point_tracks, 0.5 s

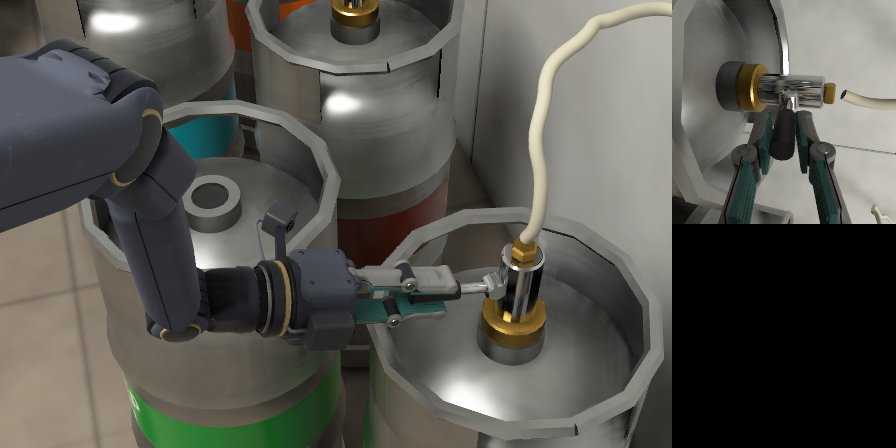R 84 60 942, 93 -1 37, 25 -72 -64, 19. Camera 1357, -2 -70 -72
0: (302.1, 296.6, 0.898)
1: (424.0, 306.9, 0.955)
2: (437.7, 276.4, 0.929)

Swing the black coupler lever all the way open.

0: (308.6, 281.2, 0.887)
1: (427.9, 296.4, 0.946)
2: (437.3, 280.8, 0.934)
